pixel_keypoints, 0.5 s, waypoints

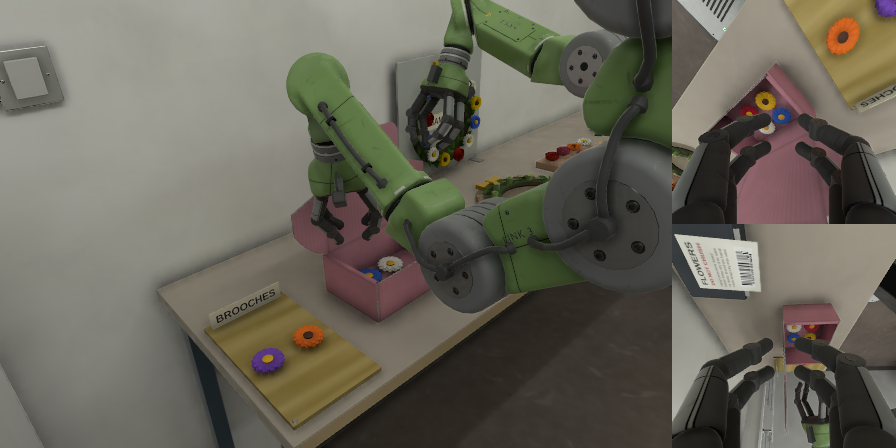R 186 -172 974, -30 95 13, 64 30 -71, 23, tips 18 -19 146, 18 20 146, -18 20 146, -18 -20 146. L 27 6 793, 19 74 64, -98 15 13, 29, tips 19 22 147, 18 -22 146, -18 -23 146, -18 22 147. Base. Camera 516, -8 -89 -45

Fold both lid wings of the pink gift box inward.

R609286500581370502599375498t500500500i500500500m500500500r500500500 L432383441460465462475470443t500491498i500510497m500510497r500490497 B500500500
